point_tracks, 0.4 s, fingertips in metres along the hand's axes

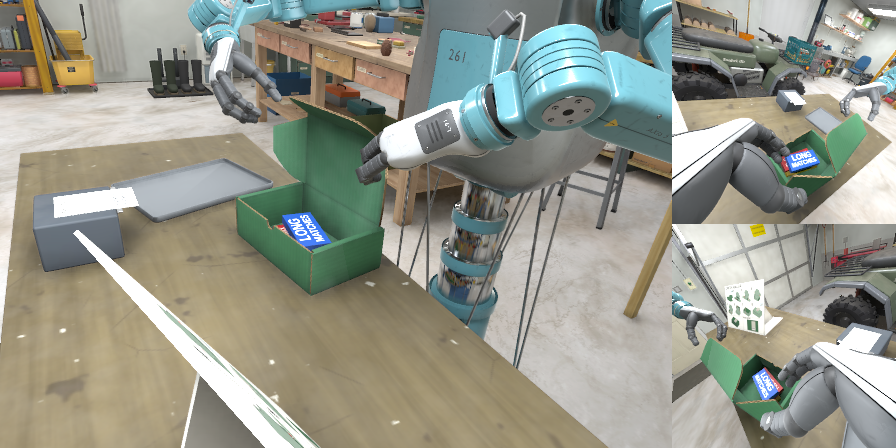R -124 -207 808, 75 66 9, -46 61 -65, 50, tips 15 14 124, 22 79 125, 4 79 125. L 78 -81 591, -7 14 99, 95 -30 11, 49, tips 15 -15 124, 21 -79 126, 4 -79 125. Base. Camera 404, 6 -89 -46
0: (209.1, 54.3, 0.797)
1: (274.0, 93.8, 0.831)
2: (251.2, 112.0, 0.786)
3 thumb: (0.015, 0.014, 0.124)
4 index: (0.022, 0.079, 0.125)
5 middle: (0.004, 0.079, 0.125)
10: (421.4, 125.8, 0.472)
11: (422.6, 150.9, 0.595)
12: (371.0, 166.7, 0.587)
13 thumb: (0.015, -0.015, 0.124)
14 index: (0.021, -0.079, 0.126)
15 middle: (0.004, -0.079, 0.125)
base: (0.000, 0.000, 0.000)

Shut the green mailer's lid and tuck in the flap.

0: (215.9, 57.2, 0.839)
1: (278.3, 83.0, 0.823)
2: (249.9, 109.3, 0.807)
4 index: (0.021, 0.080, 0.125)
10: (461.3, 141.4, 0.470)
11: (426.3, 134.8, 0.591)
12: (388.3, 172.0, 0.578)
13 thumb: (0.015, -0.014, 0.125)
15 middle: (0.004, -0.080, 0.126)
